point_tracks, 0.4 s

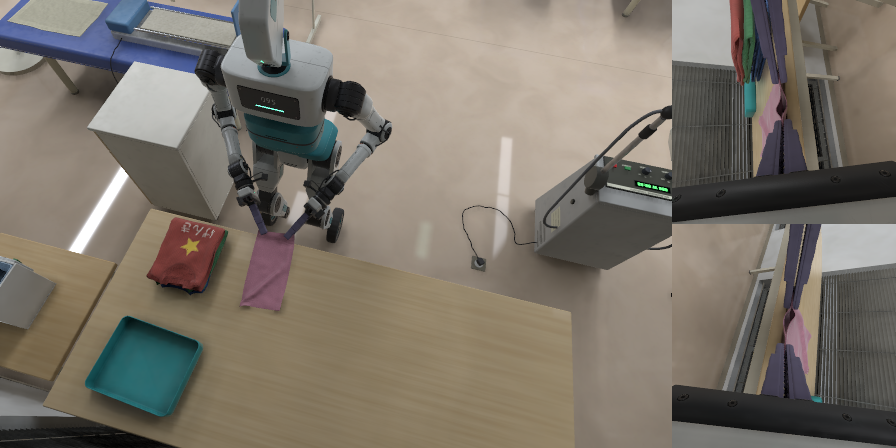R -273 28 1448, 40 91 -10, -3 -9 -100, 3. L -180 44 1441, -67 74 -5, 2 10 100, 3. Base. Camera 2100, 2 -46 -89
0: (250.5, 201.5, 1.460)
1: (263.2, 230.6, 1.459)
2: (261.9, 230.1, 1.437)
10: (308.8, 211.3, 1.448)
11: (287.5, 235.0, 1.452)
12: (286.7, 234.6, 1.430)
base: (0.000, 0.000, 0.000)

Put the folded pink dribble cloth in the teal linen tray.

0: (248.6, 198.2, 1.432)
1: (261.6, 227.8, 1.431)
2: (260.4, 227.4, 1.411)
10: (308.5, 208.3, 1.420)
11: (286.9, 232.5, 1.425)
12: (286.1, 232.2, 1.405)
